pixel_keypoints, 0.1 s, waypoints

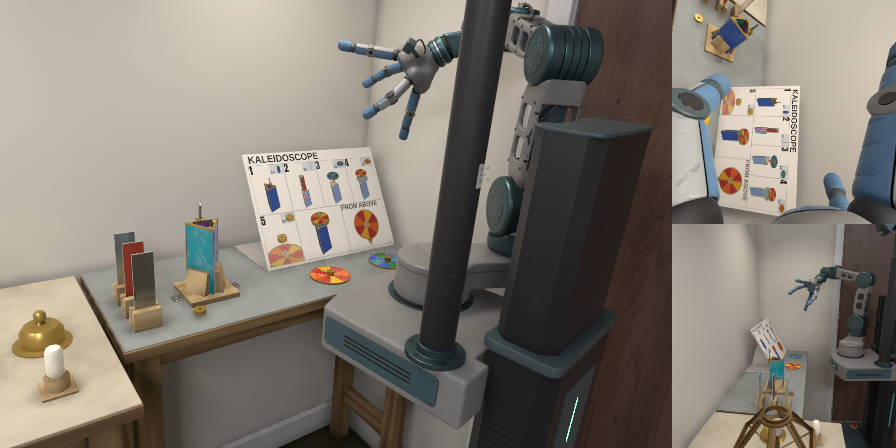R 74 -282 1104, -82 44 37, 4 -60 80, 149, tips 0 -84 158, 124 0 138, 0 84 158, -124 0 138. Base. Camera 518, 7 -95 -32

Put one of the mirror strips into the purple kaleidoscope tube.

R555262473515343494505290460t500516500i501500500m500484500r499500500 B501500500
